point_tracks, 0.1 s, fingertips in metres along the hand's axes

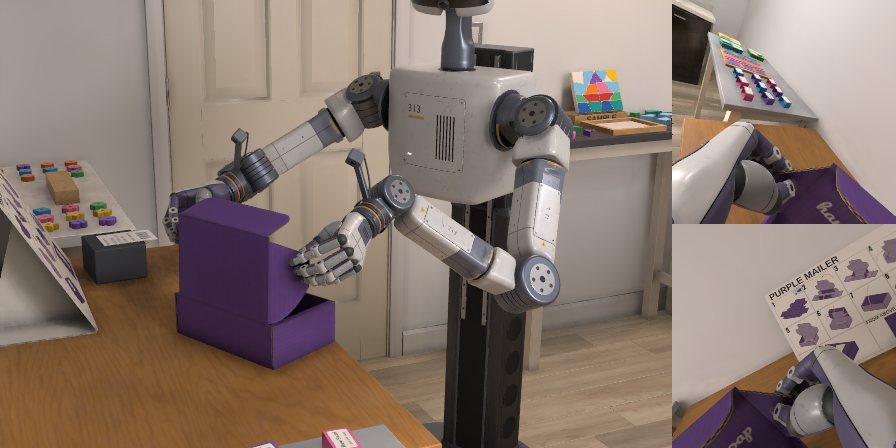R -279 8 1686, -9 65 -75, -100 -4 8, 0, tips 15 37 124, 21 50 124, 3 51 125, -12 56 121, -28 49 109. L -61 62 1508, -88 46 -10, -24 -26 93, 0, tips 16 -36 123, 21 -48 125, 4 -51 125, -12 -59 121, -27 -49 109. Base. Camera 1493, 0 -96 -28
0: (193.8, 186.2, 1.777)
1: (185.8, 227.9, 1.686)
2: (174.9, 227.5, 1.687)
3 thumb: (0.015, 0.037, 0.124)
4 index: (0.021, 0.050, 0.124)
5 middle: (0.003, 0.051, 0.125)
6 ring: (-0.012, 0.056, 0.121)
7 little: (-0.028, 0.049, 0.109)
10: (362.8, 226.9, 1.520)
11: (296.1, 259.6, 1.517)
12: (298.6, 263.3, 1.499)
13 thumb: (0.016, -0.036, 0.123)
14 index: (0.021, -0.048, 0.125)
15 middle: (0.004, -0.051, 0.125)
16 ring: (-0.012, -0.059, 0.121)
17 little: (-0.027, -0.049, 0.109)
base: (0.000, 0.000, 0.000)

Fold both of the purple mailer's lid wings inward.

0: (211.0, 188.0, 1.770)
1: (195.7, 229.5, 1.679)
2: (185.3, 228.7, 1.683)
3 thumb: (0.017, 0.052, 0.118)
4 index: (0.020, 0.042, 0.120)
5 middle: (0.004, 0.044, 0.122)
10: (353.7, 222.5, 1.553)
11: (289.9, 256.9, 1.536)
12: (294.0, 260.5, 1.518)
13 thumb: (0.017, -0.052, 0.118)
14 index: (0.020, -0.039, 0.121)
15 middle: (0.005, -0.047, 0.123)
